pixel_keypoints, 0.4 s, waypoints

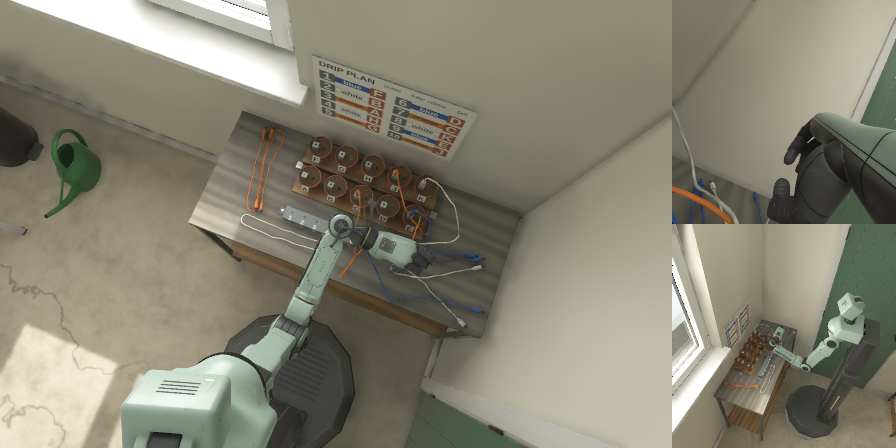R 252 104 1378, 68 41 61, 58 20 -79, 12, tips 22 34 128, 23 78 130, 8 52 90, -13 48 80. Base. Camera 1519, 0 -24 -97

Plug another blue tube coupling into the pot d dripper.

R585552501600568509608582507t500500500i500500500m500500499r500500500 B500500500
